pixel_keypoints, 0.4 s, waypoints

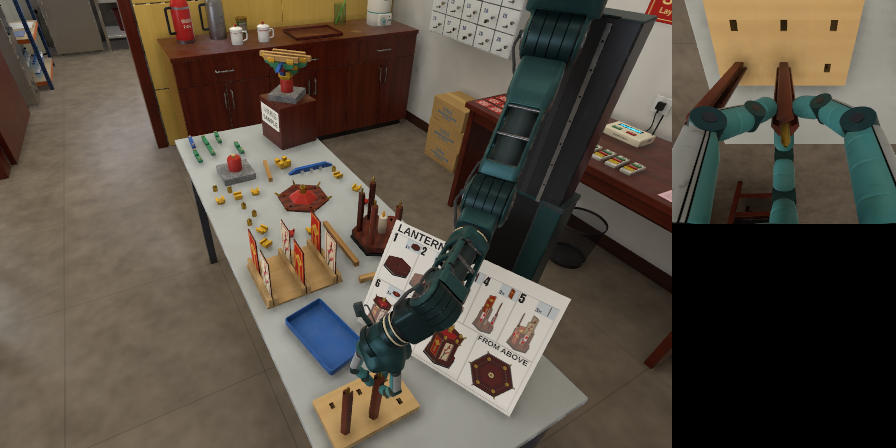R 84 308 794, -2 78 63, 100 4 -2, 17, tips 0 -16 153, 15 9 153, -15 9 153. Base. Camera 896, 2 -78 -62

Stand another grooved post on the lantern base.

R547679503533732502549733502t500524485i470482477m531482476 B500500500
